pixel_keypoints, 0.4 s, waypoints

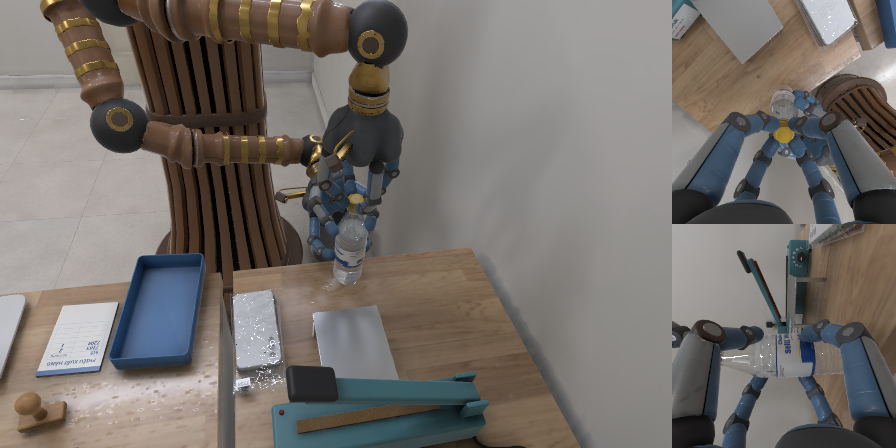R 27 28 830, 30 73 -62, 62 35 71, 80, tips 0 -52 178, 49 -2 179, -2 47 178, -49 0 179. L 36 -48 736, -6 71 70, -94 19 -27, 25, tips 0 22 178, 22 0 178, 0 -22 178, -22 0 178. Camera 703, 6 -71 -70

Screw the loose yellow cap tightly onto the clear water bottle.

R495459501500509507524530494t499515495i477508492m511480493r525493491 L525377505511457518526464491t500478487i469501480m502531479r529502482
